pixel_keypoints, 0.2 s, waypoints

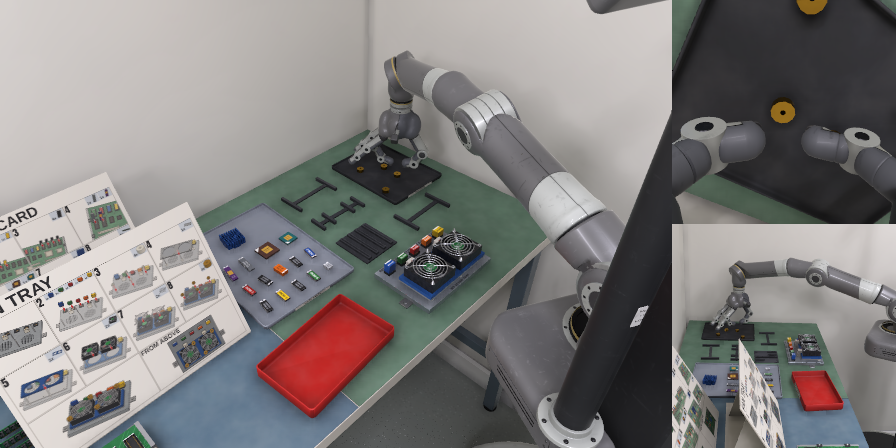R 174 -169 1535, 2 76 65, -96 -17 24, 23, tips 0 -24 158, 30 125 157, 0 22 160, -30 125 157. Base. Camera 885, -3 -78 -63

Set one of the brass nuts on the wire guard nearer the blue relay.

R561361506568417505551414507t500500500i500501500m500500500r500500500 B500500500
